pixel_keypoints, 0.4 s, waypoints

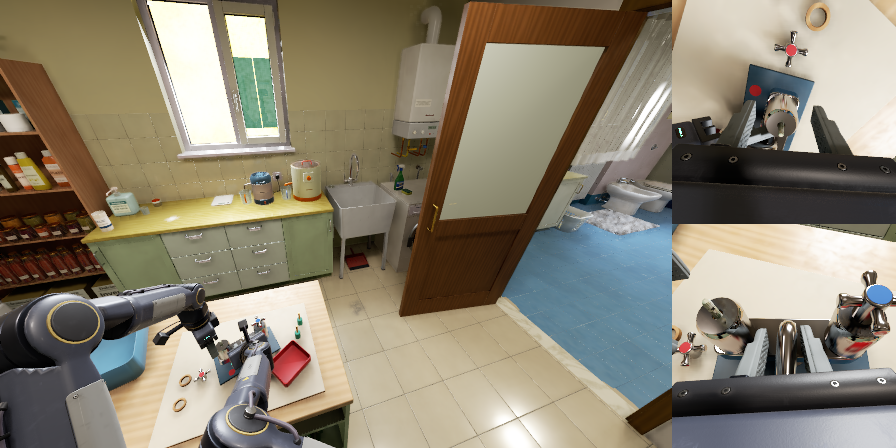R -321 412 774, -53 23 82, 74 -34 58, 34. L -397 385 706, 0 86 51, -72 -35 60, 59. Base. Camera 823, 0 -86 -50

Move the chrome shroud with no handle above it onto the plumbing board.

R416692512402688511416674510 L371629510377655507387679510 B500500500
